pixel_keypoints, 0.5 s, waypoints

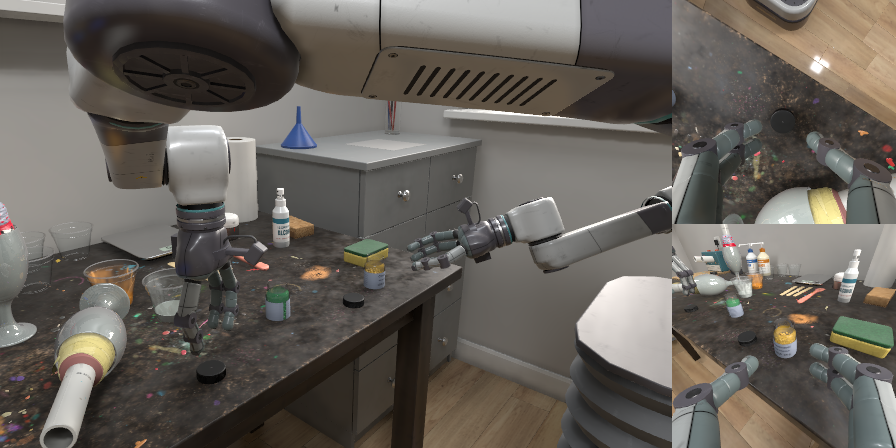R 162 67 945, -93 32 18, 8 -29 95, 56, tips 0 -37 145, 12 36 146, -12 36 146. L -172 144 650, -1 96 29, -23 28 -93, 48, tips 0 34 145, 12 -32 147, -12 -32 147. Camera 404, 2 -96 -29

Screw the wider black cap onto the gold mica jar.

R637529503579569501576546506t500500500i500500500m500500500 L367531500360676497386637503t500500500i500500500m500500500
